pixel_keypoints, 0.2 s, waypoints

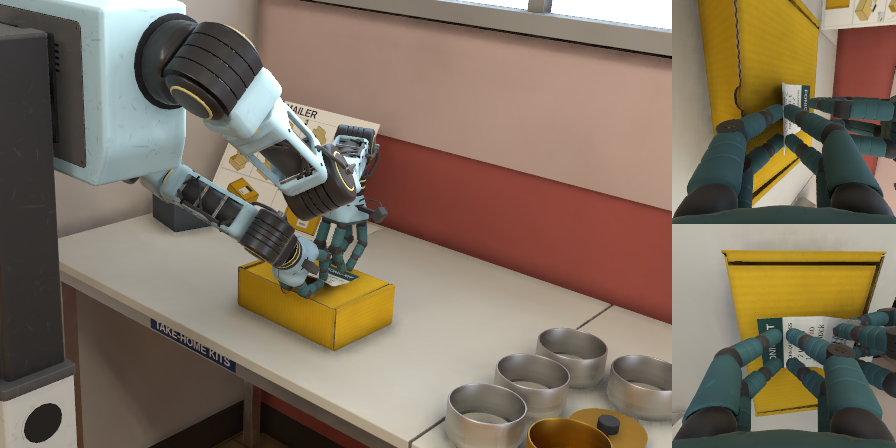R 5 70 1636, -12 95 27, -66 12 -74, 3, tips 18 -10 131, 19 10 131, -19 10 131, -19 -10 131. L -43 94 1581, 29 34 90, 46 -87 18, 0, tips 19 6 131, 19 -7 131, -19 -5 130, -19 8 131. Base. Camera 1520, 6 -94 -35

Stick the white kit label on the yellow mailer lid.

R505479507502568508492572506t500500500i500500500m500500500r500500500 L452547500478569500472584500t500496498i500506497m500504498r500497499 B501500500
